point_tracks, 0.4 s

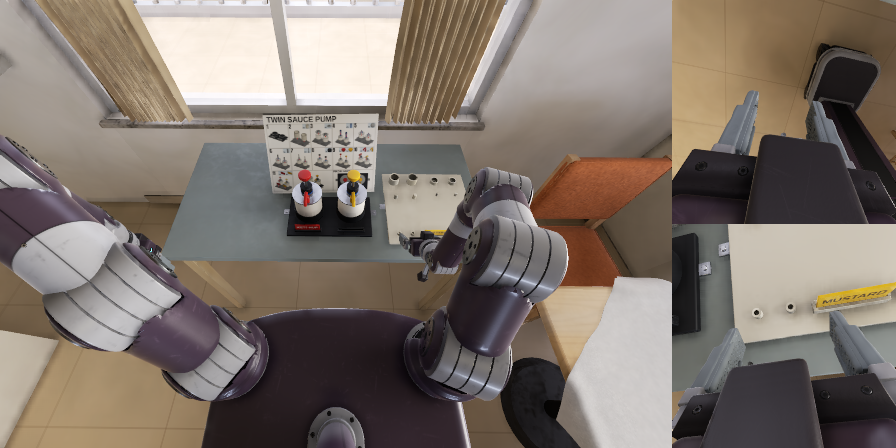R 277 48 918, -1 -22 97, 100 0 2, 94. L -465 120 694, 1 53 85, 100 -3 0, 54. Base. Head 0 58. Camera 868, 0 -53 -85
0: (428.0, 248.0, 0.801)
1: (399.1, 237.0, 0.917)
2: (432.1, 237.1, 0.919)
10: (124.7, 248.4, 0.592)
11: (170.2, 268.9, 0.694)
12: (141.8, 269.7, 0.694)
base: (0.000, 0.000, 0.000)
head: (0.001, 1.014)

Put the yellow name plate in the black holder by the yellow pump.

0: (455.0, 244.3, 0.806)
1: (422.9, 233.6, 0.922)
2: (455.7, 234.1, 0.924)
10: (124.9, 248.3, 0.592)
11: (170.3, 268.9, 0.694)
12: (141.9, 269.6, 0.694)
